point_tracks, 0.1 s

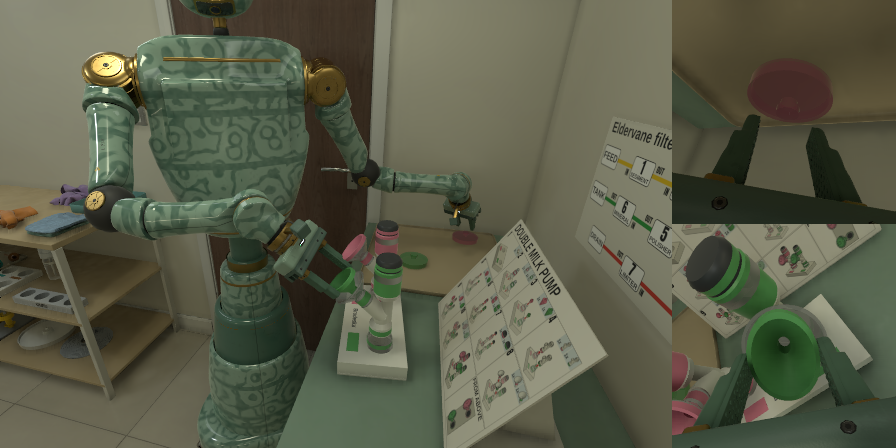R 6 109 674, 76 61 21, -38 69 -62, 56. L 462 2 1219, 40 58 71, -72 -28 64, 42. Base. Camera 1366, 0 -91 -40
0: (290.0, 241.6, 0.649)
1: (345.0, 263.3, 0.698)
2: (330.5, 293.8, 0.650)
10: (459.7, 202.5, 1.134)
11: (456.1, 221.1, 1.239)
12: (472.7, 226.0, 1.200)
base: (0.000, 0.000, 0.000)

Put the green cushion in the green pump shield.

0: (294.5, 244.7, 0.651)
1: (348.7, 267.1, 0.698)
2: (335.5, 295.6, 0.654)
